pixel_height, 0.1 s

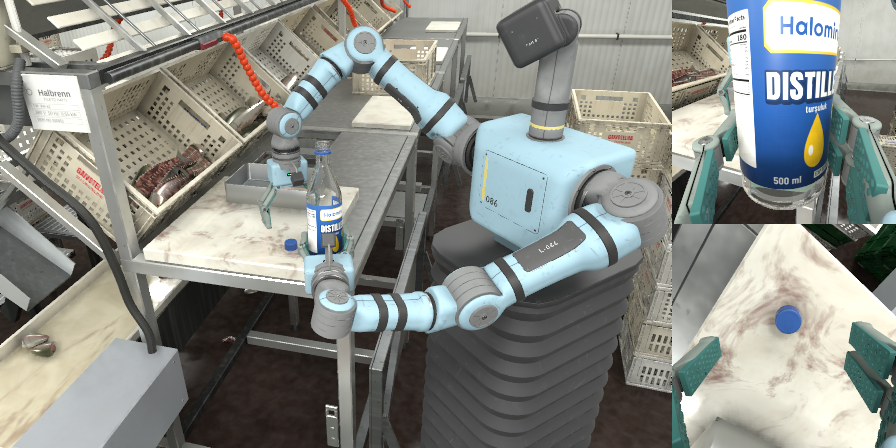R -125 595 1134, 0 100 -3, -93 -1 -38, 105. L -37 520 902, -7 -1 100, 100 1 7, 64. Camera 708, -1 48 88, 100 3 0

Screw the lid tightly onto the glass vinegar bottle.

R290221104501500500471 L324237189500500500490
